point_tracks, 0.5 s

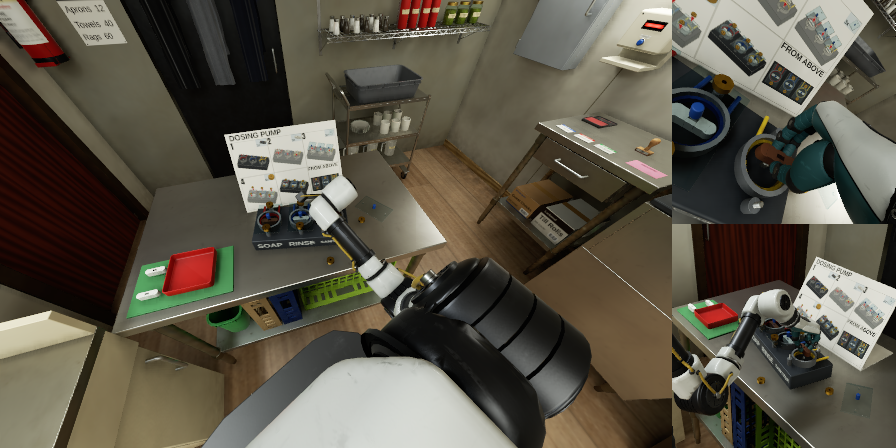R -15 -52 788, -1 57 82, -9 -82 57, 11, tips 15 33 124, 24 59 126, 6 59 125, -10 40 60, -21 40 54. Base. Head -40 50. Camera 682, 0 -64 -77
0: (330.4, 183.9, 0.689)
1: (331.1, 211.7, 0.779)
2: (330.4, 204.9, 0.796)
3: (0.015, 0.033, 0.124)
4: (0.024, 0.059, 0.126)
5: (0.006, 0.059, 0.125)
6: (-0.010, 0.040, 0.060)
7: (-0.021, 0.040, 0.054)
base: (0.000, 0.000, 0.000)
head: (-0.698, 0.872)

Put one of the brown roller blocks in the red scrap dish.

0: (330.2, 175.4, 0.664)
1: (330.8, 204.0, 0.757)
2: (330.3, 199.5, 0.768)
3: (0.017, 0.053, 0.117)
4: (0.022, 0.047, 0.122)
5: (0.005, 0.051, 0.121)
6: (-0.010, 0.041, 0.057)
7: (-0.021, 0.041, 0.052)
